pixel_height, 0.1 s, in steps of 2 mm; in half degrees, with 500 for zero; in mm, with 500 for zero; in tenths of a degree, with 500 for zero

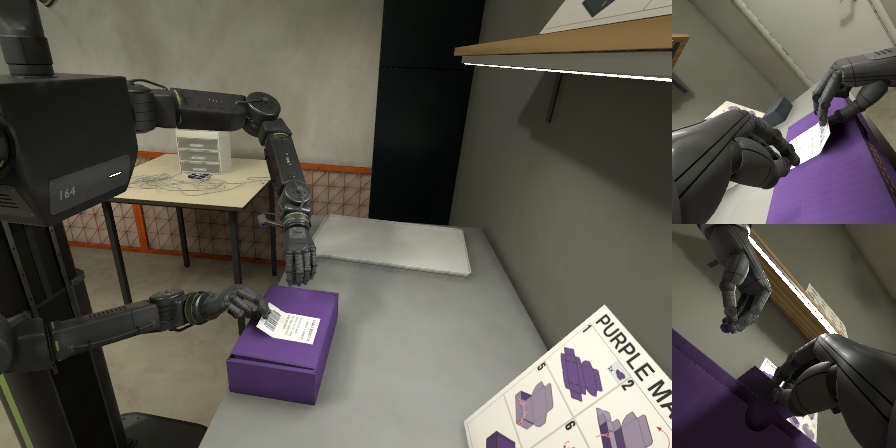R -128 471 617, 89 42 -19, 41 -91 -8, 0, tips 13 36 104, 20 45 104, 5 45 105, -9 36 47, -18 35 43. L -75 443 698, 6 93 -37, -16 38 91, 0, tips 12 -46 99, 21 -43 104, 3 -42 104, -11 -42 102, -23 -44 92. Base. Camera 1392, 1 40 92, 100 -3 0

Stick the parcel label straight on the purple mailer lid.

R262314460500500500501t500507497i498496498m500496497r500499500l500500500 L294281475500501500500t495508503i500500500m500499501l500500500 B500500500
